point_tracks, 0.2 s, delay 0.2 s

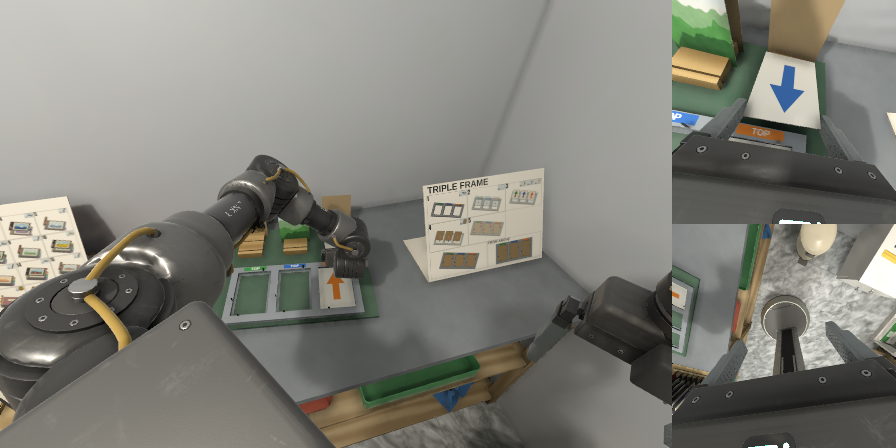R 274 170 297, 0 75 66, 74 44 -50, 110. L 17 88 922, -8 -6 100, 100 -6 7, 100. Head 42 41. Camera 732, 0 -75 -66
0: (696.5, 327.4, 0.218)
1: (531.9, 345.7, 0.330)
2: (685.6, 438.2, 0.265)
10: (344.3, 256.9, 0.803)
11: (358.7, 249.0, 0.927)
12: (321.6, 251.6, 0.918)
head: (0.732, 0.720)

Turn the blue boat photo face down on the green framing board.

0: (696.5, 327.5, 0.218)
1: (531.8, 345.8, 0.330)
2: (685.5, 438.3, 0.265)
10: (343.9, 261.4, 0.815)
11: (357.4, 254.6, 0.939)
12: (322.5, 257.0, 0.931)
